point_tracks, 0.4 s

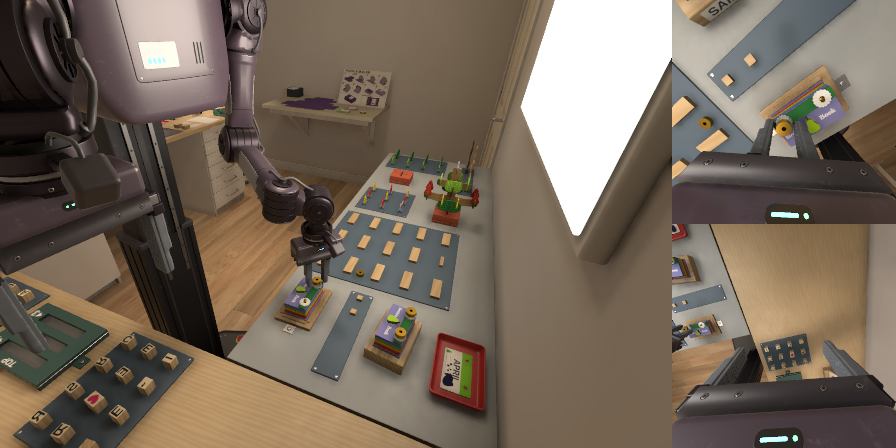R -223 67 314, -3 85 53, -51 44 -74, 110. L -47 134 789, -3 85 53, -90 21 -39, 30. Base. Camera 595, 3 -85 -53
0: (52.4, 178.5, 0.250)
1: (165.6, 257.4, 0.362)
2: (24.0, 339.7, 0.266)
10: (315.7, 237.4, 0.726)
11: (306.3, 280.8, 0.779)
12: (325.0, 275.2, 0.799)
base: (0.000, 0.000, 0.000)

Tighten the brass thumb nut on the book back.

0: (51.8, 179.1, 0.250)
1: (165.3, 257.9, 0.362)
2: (23.4, 340.4, 0.266)
10: (315.7, 237.7, 0.725)
11: (310.3, 280.3, 0.782)
12: (321.0, 276.2, 0.796)
